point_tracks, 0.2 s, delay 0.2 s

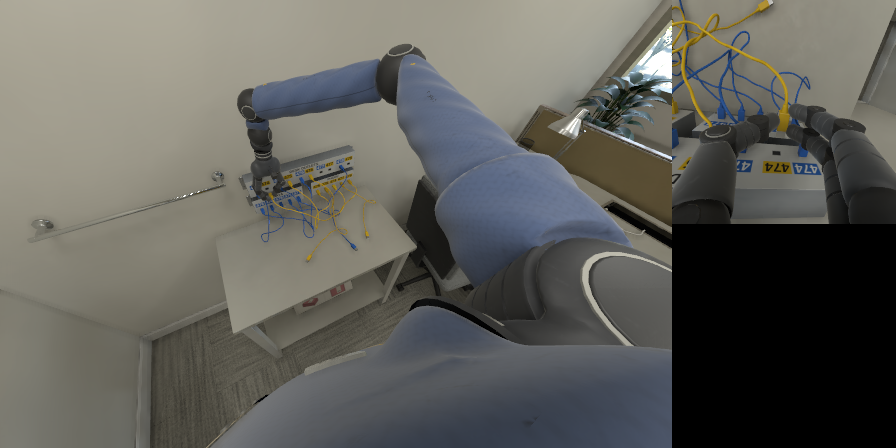R -277 -127 945, -8 66 75, -84 35 -41, 9, tips 0 -17 176, 15 15 177, -15 14 177. Base. Head -27 51. Camera 923, 0 -63 -78
0: (265.2, 169.0, 0.856)
1: (272.7, 191.9, 0.951)
2: (266.1, 193.9, 0.939)
3: (0.000, -0.017, 0.176)
4: (0.015, 0.015, 0.177)
5: (-0.015, 0.014, 0.177)
base: (0.000, 0.000, 0.000)
head: (-0.470, 0.889)

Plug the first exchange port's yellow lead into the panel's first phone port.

0: (264.1, 168.1, 0.886)
1: (270.4, 190.5, 0.980)
2: (265.9, 191.8, 0.972)
3: (0.000, -0.004, 0.171)
4: (0.015, 0.004, 0.173)
5: (-0.015, 0.004, 0.174)
base: (0.000, 0.000, 0.001)
